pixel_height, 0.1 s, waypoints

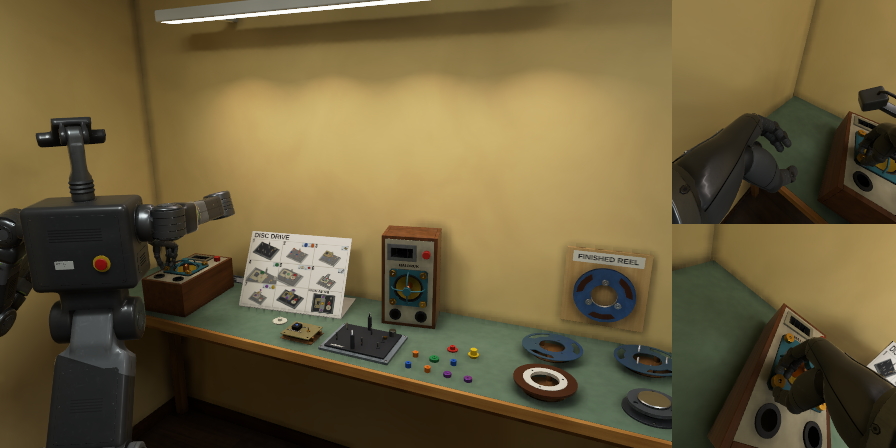R -683 676 1923, 0 100 0, 46 0 89, 18, tips 14 30 124, 25 63 126, 6 64 125, -10 43 56, -22 42 51. L -888 615 1845, 64 71 30, 42 0 -91, 29, tips 15 -25 124, 24 -68 125, 6 -69 126, -10 -40 66, -21 -39 60. Base. Camera 836, -1 26 96, 100 2 0

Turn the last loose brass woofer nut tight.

R165264161500435500507t500497500i500505500m500503500r500499502l501499500 L102257221500500500501t500501500m500500500r500500499l500500500 B500500500
